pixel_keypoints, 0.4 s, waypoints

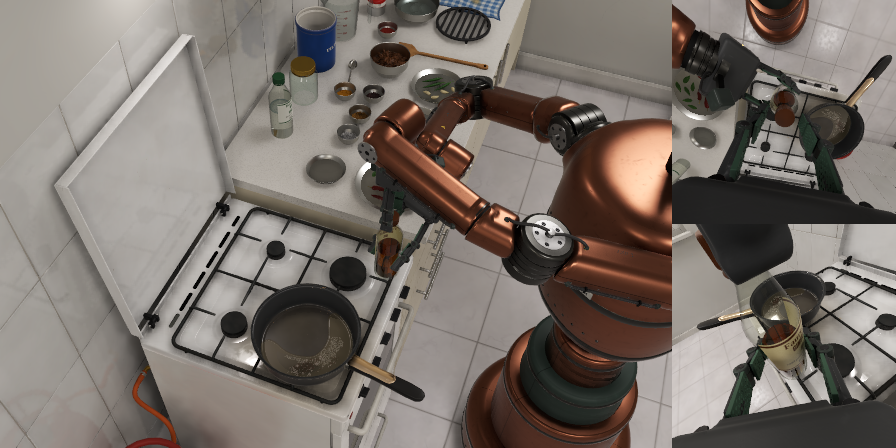R 119 70 1762, -58 81 6, -72 -55 44, 58. L 123 -25 1652, 0 63 78, -39 71 -58, 56. Camera 1529, 0 -63 -78

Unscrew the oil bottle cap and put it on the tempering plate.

R579481500561556501538531499 L558426500552492505559471494
